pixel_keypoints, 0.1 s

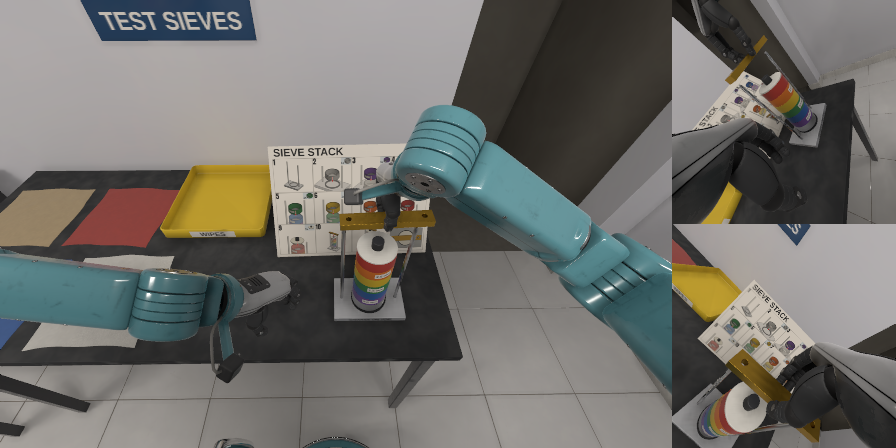R 88 -12 495, 3 68 73, -4 -73 68, 23, tips 15 29 124, 22 67 125, 5 67 126. L -104 162 507, 0 67 74, -63 58 -52, 48, tips 15 -15 125, 21 -79 125, 4 -78 125. Base. Head 0 48. Camera 1448, 0 -67 -74

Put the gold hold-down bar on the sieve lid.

R553402502547499512545481492t501520494i499488496m500491497 L428582499425659497455612502t500500500i500499500m500500500 B500500500
